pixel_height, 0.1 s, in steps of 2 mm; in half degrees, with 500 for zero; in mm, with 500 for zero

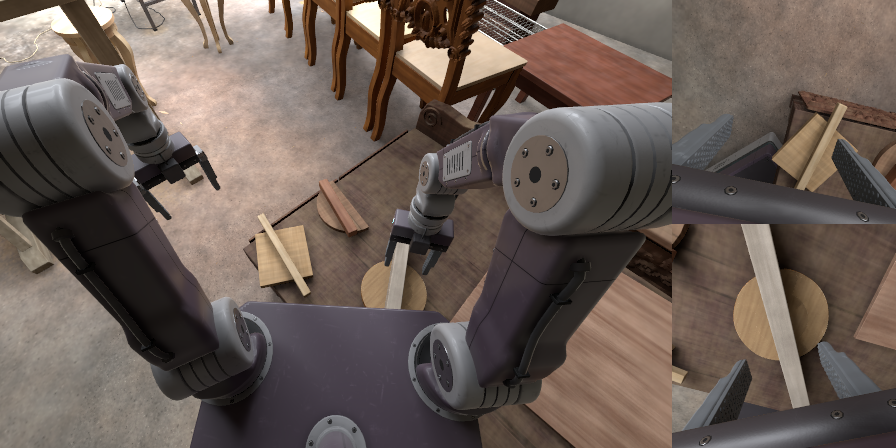R 162 610 260, -4 98 -17, 97 0 -25, 75. L -326 526 383, 0 100 0, 74 0 67, 110. Camera 1165, 0 86 51, 100 0 0

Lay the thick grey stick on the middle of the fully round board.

done
